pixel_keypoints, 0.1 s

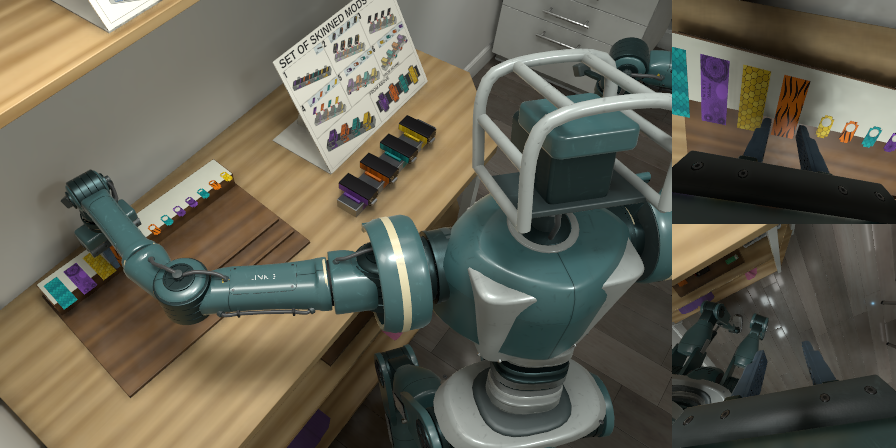R 509 -156 1185, 3 59 80, 76 -54 37, 50. L -442 65 1234, 2 60 80, 68 -59 43, 36. Base. Camera 1876, -3 -60 -80

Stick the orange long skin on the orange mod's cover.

R772314500 L269494501299534501277558501
